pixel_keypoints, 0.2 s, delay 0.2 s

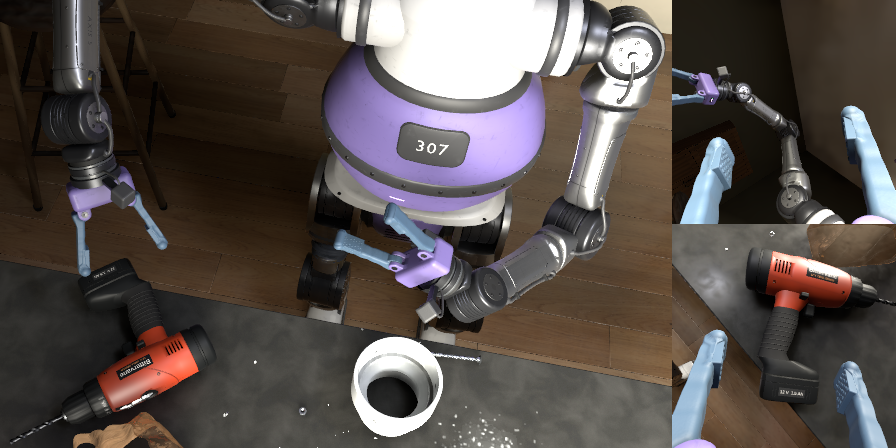R -315 42 1103, 17 88 44, -89 33 -31, 100. L 43 7 1023, -79 -47 -39, 57 -31 -76, 100. Camera 1104, 6 -55 -83

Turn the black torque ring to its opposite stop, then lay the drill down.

R260425495325516496246557496 L594564500557485500505525500
